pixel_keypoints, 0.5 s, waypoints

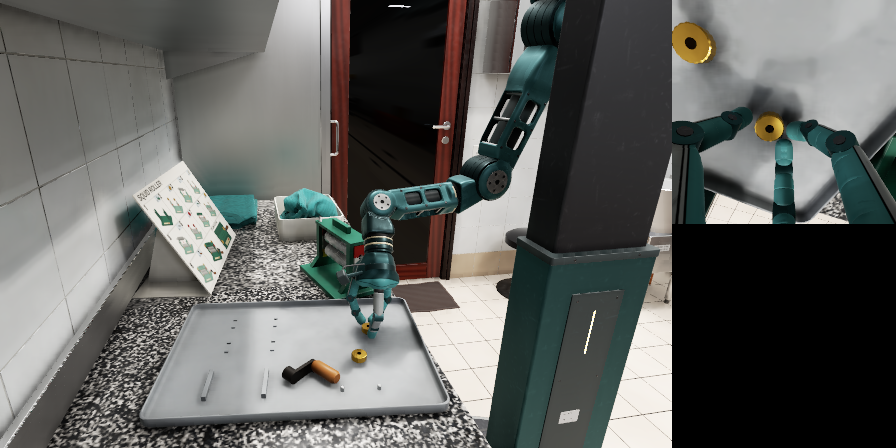R 69 206 892, -13 94 32, -13 -34 93, 29, tips 0 -44 153, 10 6 153, -11 6 152. Base. Camera 1358, 1 -94 -33

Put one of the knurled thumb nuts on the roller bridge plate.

R539569500532652504528635497t500515500i500500500m500500500 B500500500
